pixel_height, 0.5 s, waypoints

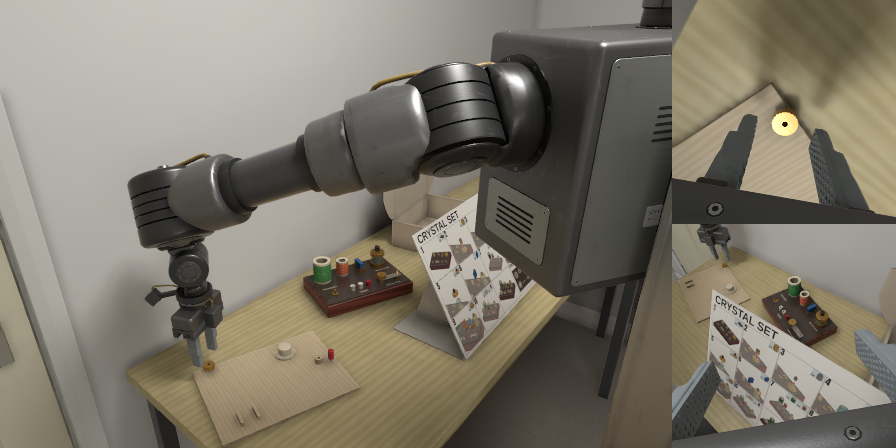R 402 308 1074, -84 54 1, -8 -14 99, 110. L -289 656 819, 0 100 0, 30 0 95, 44. Base. Camera 709, -1 42 91, 100 3 0

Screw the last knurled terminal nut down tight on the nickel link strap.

R522141401 L207362024500500500500
